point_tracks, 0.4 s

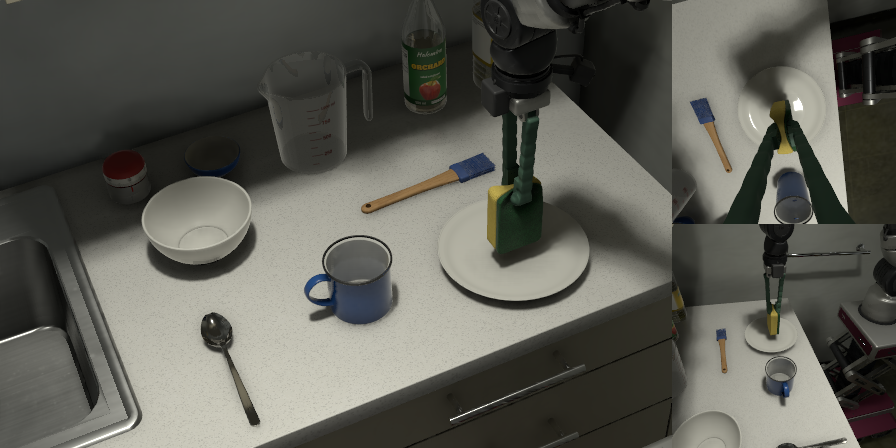R 227 -47 1408, 7 74 67, 40 60 -70, 7. Camera 1055, -8 -74 -67
0: (519.1, 109.1, 1.327)
1: (510.3, 179.9, 1.417)
2: (521.2, 192.2, 1.398)

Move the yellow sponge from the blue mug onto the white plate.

0: (520.0, 128.7, 1.346)
1: (512.6, 198.4, 1.434)
2: (520.8, 207.8, 1.420)
